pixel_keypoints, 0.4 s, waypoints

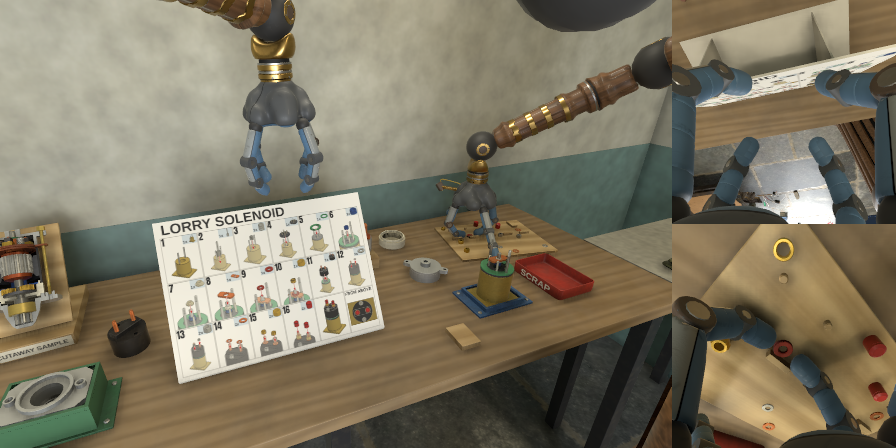R 415 37 1193, 3 90 43, 99 -10 14, 27, tips 0 -23 163, 146 0 157, 0 23 163, -146 0 157. L -100 -89 748, 3 90 43, 62 -35 70, 86, tips 0 52 179, 53 0 179, 0 -53 179, -53 0 179. Base. Camera 569, -3 -90 -43

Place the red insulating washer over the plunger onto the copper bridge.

R636464500625517501637516500t500504500i500500500m500495500r500500500 L443337500466421497429441503t500500500i500500500m500500500r500500500 B500500500
